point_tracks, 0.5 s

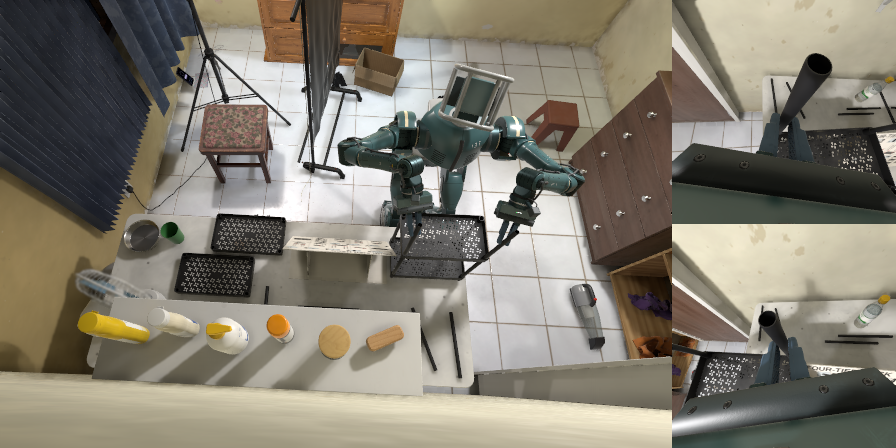R 247 23 1188, 13 92 37, -98 18 -10, 13. L 539 54 1212, -22 91 37, -96 -27 9, 13. Base. Camera 1582, 2 -39 -92
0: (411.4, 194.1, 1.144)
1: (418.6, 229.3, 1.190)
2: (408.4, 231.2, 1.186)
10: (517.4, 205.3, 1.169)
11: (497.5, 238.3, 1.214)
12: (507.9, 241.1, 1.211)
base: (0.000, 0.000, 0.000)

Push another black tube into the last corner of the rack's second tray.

0: (411.2, 194.8, 1.145)
1: (422.1, 229.1, 1.192)
2: (404.6, 232.4, 1.187)
10: (517.2, 205.9, 1.169)
11: (493.5, 237.8, 1.216)
12: (511.4, 242.6, 1.211)
